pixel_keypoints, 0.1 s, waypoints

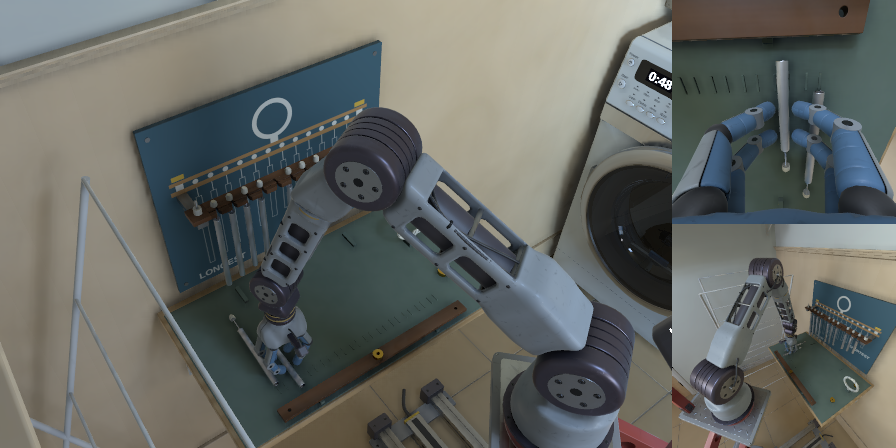R -106 274 1333, 0 70 71, -83 40 -39, 18, tips 19 -17 146, 18 17 147, -18 17 146, -18 -17 147. Base. Camera 1165, -1 -70 -71

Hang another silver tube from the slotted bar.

R446653508458695508439711507t500500500i500500500m500500500r500500500 B500500500
